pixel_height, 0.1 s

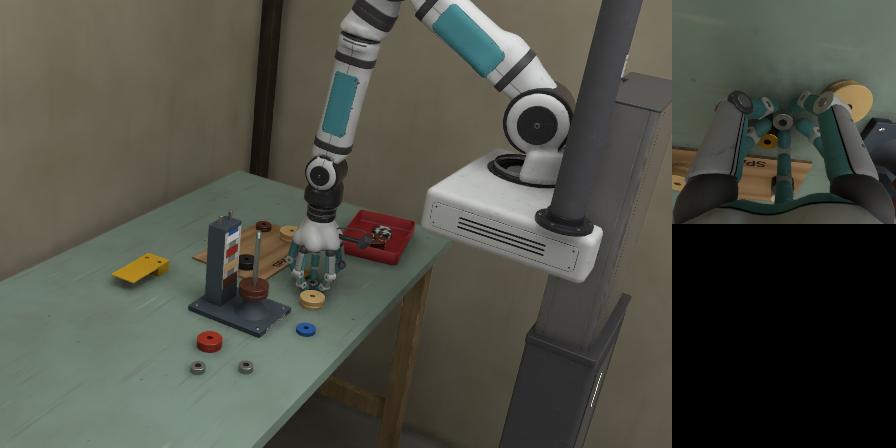R 43 773 1417, 0 100 0, -96 0 -29, 33, tips 0 -25 147, 24 -8 146, 14 20 146, -14 20 146, -23 -8 147. Camera 789, 5 41 91, 99 -12 0

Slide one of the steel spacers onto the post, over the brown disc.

R312280015500499500496t500504500i497501500m499498500r502497500l504501500
